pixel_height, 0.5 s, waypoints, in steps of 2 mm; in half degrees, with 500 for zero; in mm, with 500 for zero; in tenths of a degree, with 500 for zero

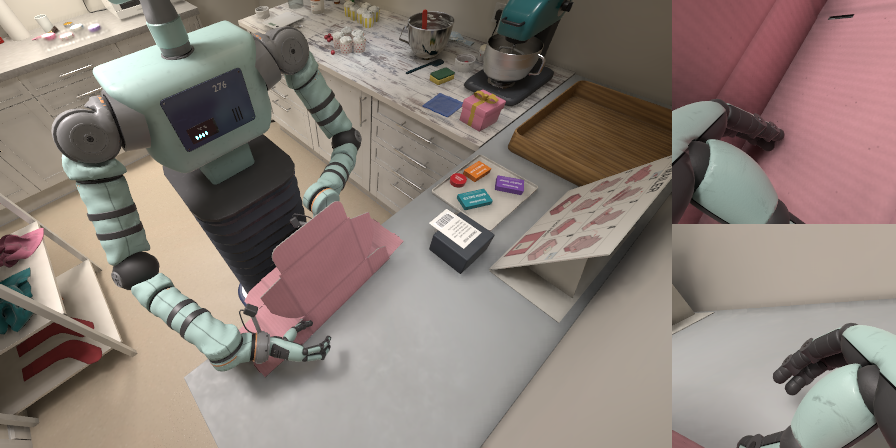R -93 721 235, 62 49 61, 73 -8 -68, 46, tips 14 9 104, 18 67 105, 4 68 105. L -62 758 429, -6 100 5, -38 -7 92, 81, tips 13 11 103, 18 -89 104, 4 -91 105. Base. Camera 1676, -6 79 60, 100 7 0

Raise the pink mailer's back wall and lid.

R304371467495504503499t495500500i500500499m500499500 L331267455504501503500t500500500i500500500m502507502 B500500500
